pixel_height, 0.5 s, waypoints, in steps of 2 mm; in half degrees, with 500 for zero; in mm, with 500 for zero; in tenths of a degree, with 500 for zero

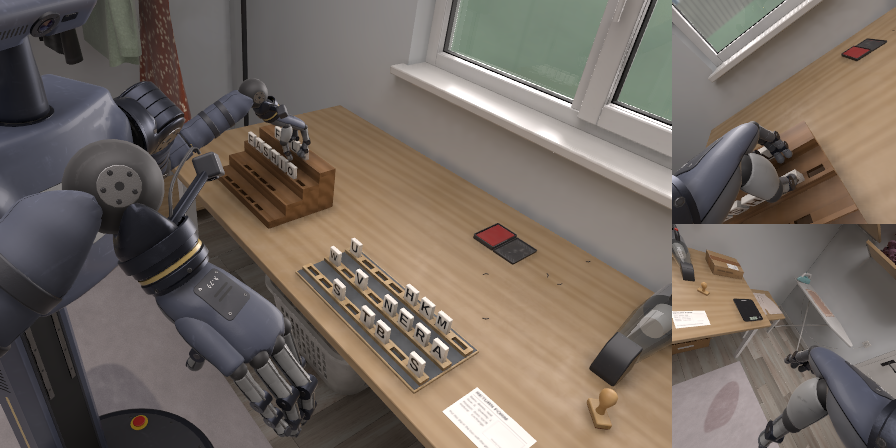R -52 421 329, 0 100 0, 93 0 -36, 96, tips 15 -12 123, 21 106 124, 4 106 125, -13 107 122, -28 104 102. L -61 707 1331, 10 99 -6, -78 4 -62, 23, tips 15 -28 125, 23 -66 126, 6 -66 125, -10 -41 66, -21 -39 59. Base. Camera 1646, 4 58 82, 100 -8 0

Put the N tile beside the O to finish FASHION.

R248380612 L326188466505502501502t500500500i500499500m500499500r500500500l500500500 B500500500
